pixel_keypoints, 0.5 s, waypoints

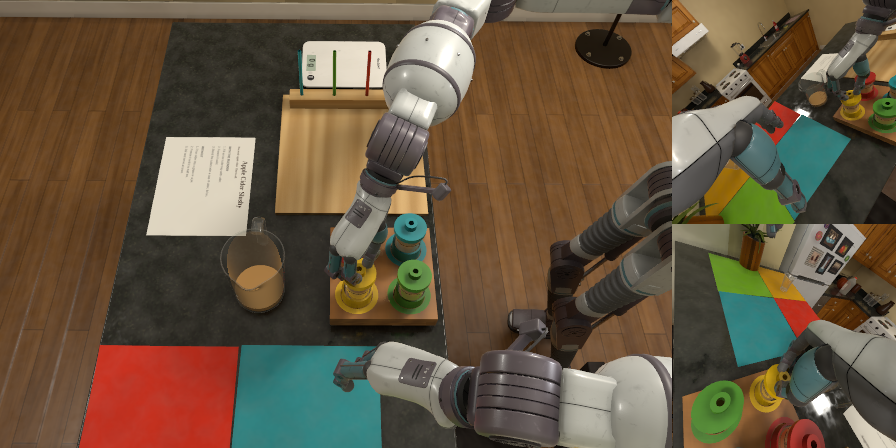R 45 79 1110, 6 57 82, -71 60 -36, 15, tips 22 40 152, 29 76 154, 6 75 153. L 88 235 835, 0 53 85, 90 36 -23, 119, tips 21 14 152, 30 -130 154, 6 -130 154. Base. Camera 1125, 1 -54 -84

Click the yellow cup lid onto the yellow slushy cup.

R524515511527564508520574513t501509498i500494498m500498499 L571709500 B500500500
